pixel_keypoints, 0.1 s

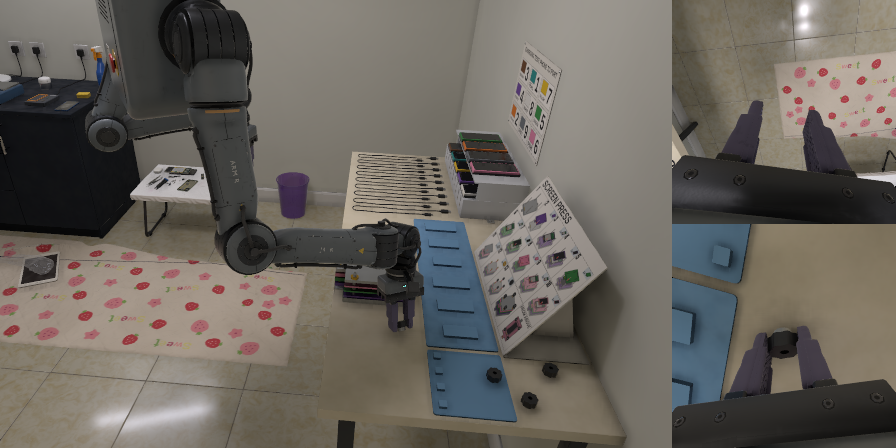R 150 230 1163, 4 94 34, -93 16 -32, 29. L -288 -184 1531, -2 86 51, -93 -20 30, 44. Base. Camera 828, 3 -86 -52

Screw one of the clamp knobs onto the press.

R566582486570642500554648502 L402353500
